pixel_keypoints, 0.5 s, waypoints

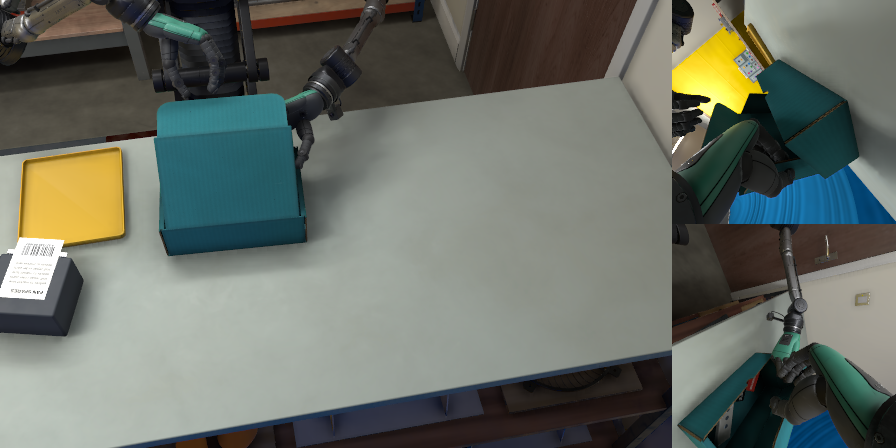R -238 -236 1243, 18 93 32, 94 -26 24, 30, tips 15 24 124, 21 69 125, 4 69 126, -12 70 121, -28 72 110. L -82 -106 1260, 6 87 -48, 100 -8 -2, 3, tips 14 -32 124, 18 -45 123, 4 -54 124, -13 -69 121, -27 -67 109. Base. Camera 1885, 1 -57 -82

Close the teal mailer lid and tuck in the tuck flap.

R366191457351298473384299471t500500500i500500500m500500500r500500500l500500500 L451327500458409500448409500t501497499i501503499m500499500r500499500l500500501 B500500500
